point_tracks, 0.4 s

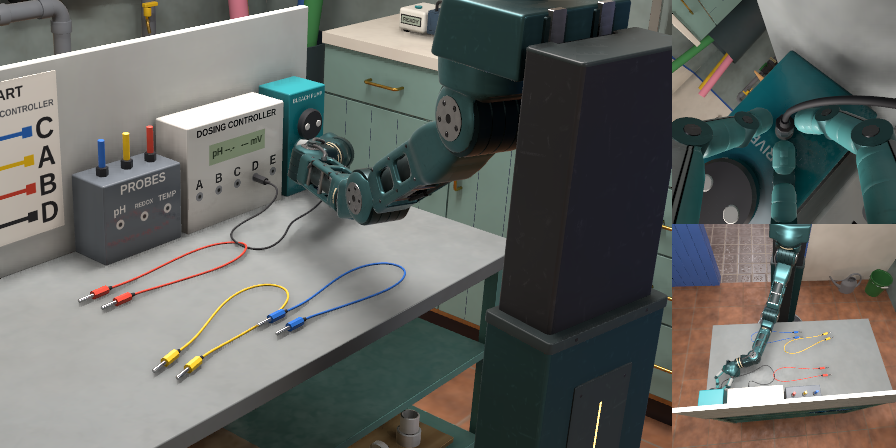R -42 -125 2283, -24 4 97, -90 37 -23, 21, tips 0 -19 152, 16 9 152, -16 9 151. Base. Camera 849, 4 -92 -39
0: (327.8, 156.2, 2.166)
1: (323.3, 158.3, 2.288)
2: (305.1, 165.5, 2.278)
3: (0.000, -0.019, 0.152)
4: (0.016, 0.009, 0.152)
5: (-0.016, 0.009, 0.151)
base: (0.000, 0.000, 0.000)

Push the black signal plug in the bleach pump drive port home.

0: (327.8, 156.2, 2.166)
1: (319.7, 159.8, 2.286)
2: (308.8, 164.1, 2.280)
3: (0.000, -0.011, 0.150)
4: (0.007, 0.004, 0.148)
5: (-0.007, 0.004, 0.148)
